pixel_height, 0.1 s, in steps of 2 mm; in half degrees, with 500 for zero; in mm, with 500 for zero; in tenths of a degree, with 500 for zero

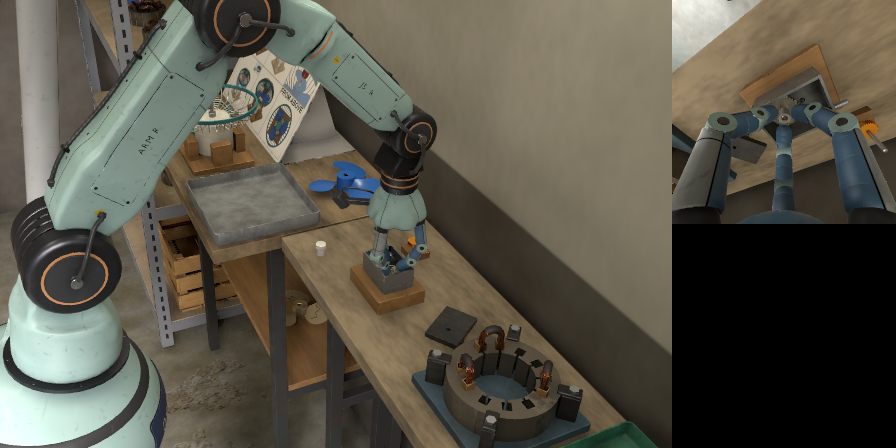R 106 738 1003, -2 100 0, 58 1 81, 17, tips 0 -17 146, 15 9 147, -14 8 146. Base. Camera 1659, 1 55 83, 100 -2 0

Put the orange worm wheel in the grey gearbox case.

R390259463500500500501t500499500i499500500m500500500
